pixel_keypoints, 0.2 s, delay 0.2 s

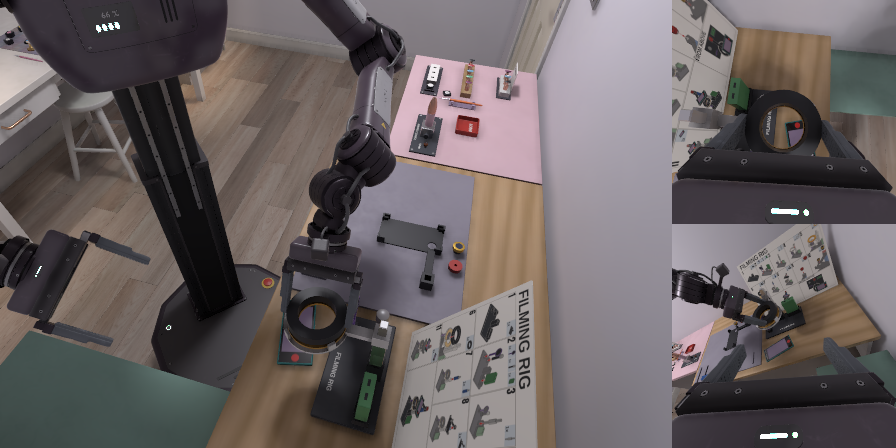R -304 106 616, 85 40 34, -31 91 -28, 110. L -32 149 732, -14 95 29, -97 -20 17, 101. Base. Camera 833, 3 -66 -75

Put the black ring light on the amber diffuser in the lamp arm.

R196564500307547500267677500 L488538495450623502511644504 B500500500
